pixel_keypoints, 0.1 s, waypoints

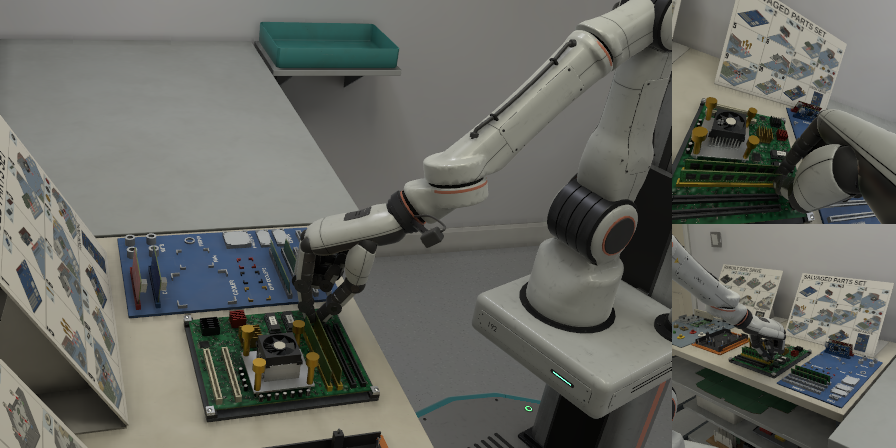R -26 135 1269, -25 90 36, -96 -28 3, 0, tips 21 63 174, 23 77 178, 9 62 99, -14 57 88, -30 57 79. Base. Camera 791, 11 -86 -49

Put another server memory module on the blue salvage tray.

R506521487491630490477622490t506534483i508461479m500500495r500501495l500501496 B499500500
